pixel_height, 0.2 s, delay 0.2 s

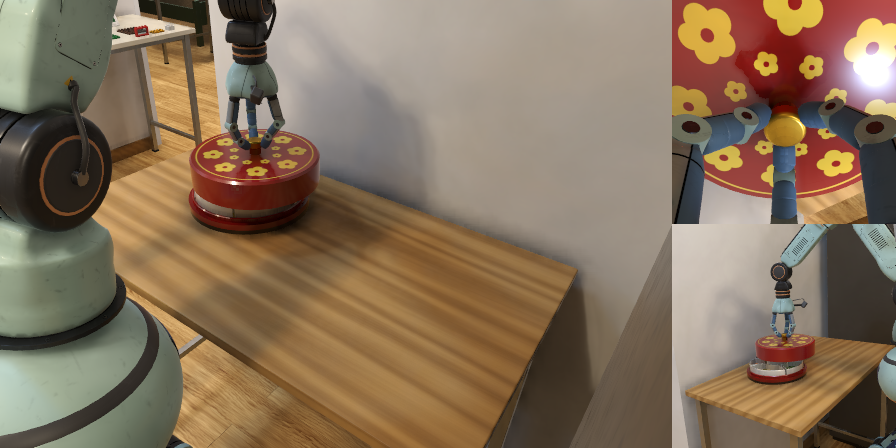R -143 392 901, 0 100 0, -96 0 28, 24, tips 0 -19 146, 17 10 146, -18 11 146. Base. Camera 556, 2 54 84, 100 -3 0

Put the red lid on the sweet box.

R244130165501500501485t500517492i479489488m521487488 B500500500
